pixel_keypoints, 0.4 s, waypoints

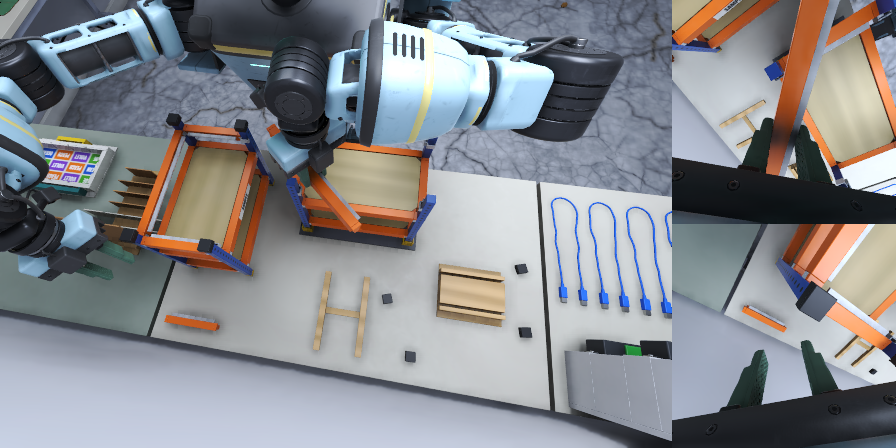R -413 78 576, 26 45 85, 78 -62 9, 38. L -41 -89 548, 1 36 93, 79 -57 21, 25. Base. Camera 834, -5 -34 -94

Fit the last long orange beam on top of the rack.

R234559659280614608298577637 L500381526503431519501445525 B500500500
